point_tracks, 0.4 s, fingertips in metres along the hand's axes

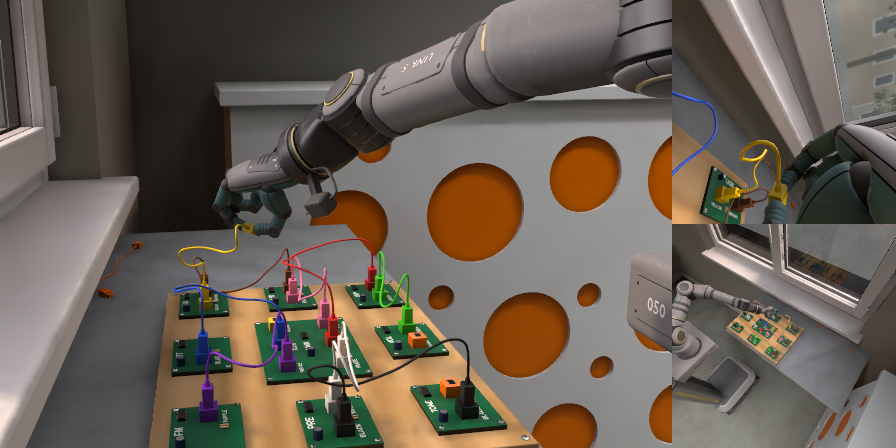R -97 8 845, -11 74 66, -94 -30 18, 3, tips 15 27 90, 16 48 92, 6 37 53. Base. Camera 1133, -1 -98 -22
0: (252.8, 143.5, 0.765)
1: (258.1, 233.1, 0.843)
2: (239.1, 226.9, 0.847)
3 thumb: (0.015, 0.027, 0.090)
4 index: (0.016, 0.048, 0.092)
5 middle: (0.006, 0.037, 0.053)
base: (0.000, 0.000, 0.000)

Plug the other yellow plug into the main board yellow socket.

0: (269.9, 145.4, 0.790)
1: (260.1, 244.0, 0.846)
2: (246.7, 236.2, 0.854)
3 thumb: (0.015, 0.031, 0.088)
4 index: (0.016, 0.045, 0.090)
